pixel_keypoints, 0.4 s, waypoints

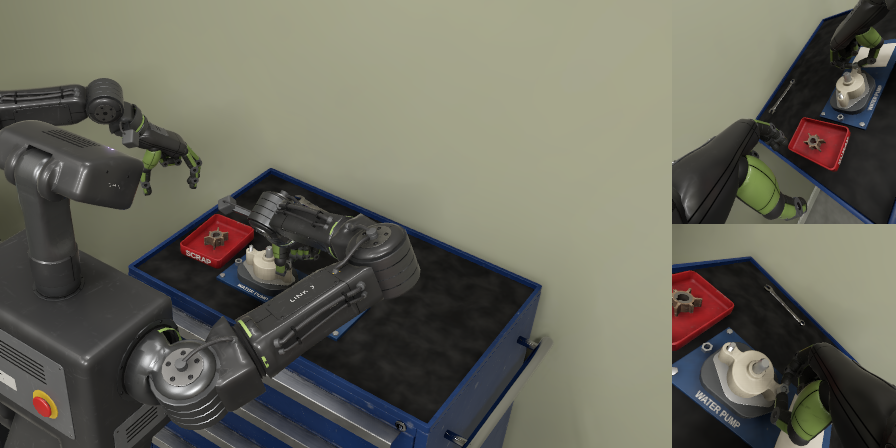R -87 85 1726, -6 81 58, 44 -51 74, 2, tips 19 34 106, 20 57 108, 6 45 63, -10 43 56, -22 41 51. L -324 -77 1775, -5 81 59, -91 21 -36, 73, tips 15 -3 124, 24 -90 125, 7 -91 125, -10 -40 66, -22 -39 60. Base. Camera 2111, 6 -80 -59

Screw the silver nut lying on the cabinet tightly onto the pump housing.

R455489499448565503456565495t501508497i501492496m500499500r500500500l501499501 L330361500312446501355433500t500500500i500500500m500500500r500500500l501500500 B500500500
